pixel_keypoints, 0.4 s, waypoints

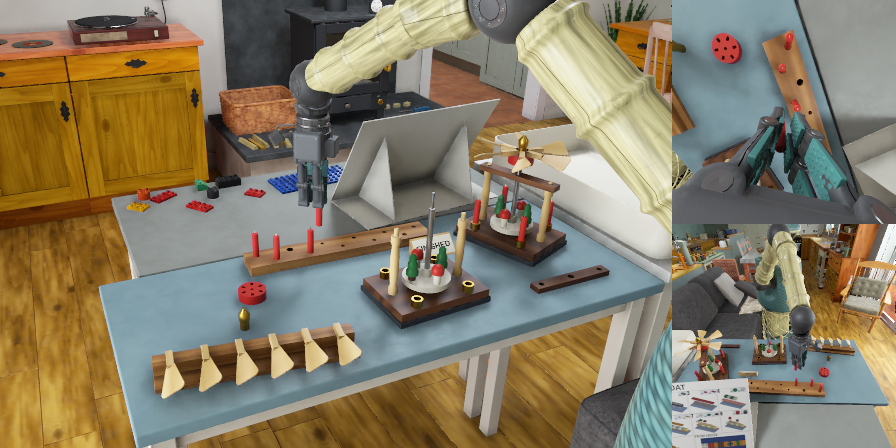R -47 -55 1311, -2 89 46, 27 -44 86, 12. Base. Camera 705, 1 -89 -45

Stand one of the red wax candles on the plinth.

R537407454535496458535490452 B500500500
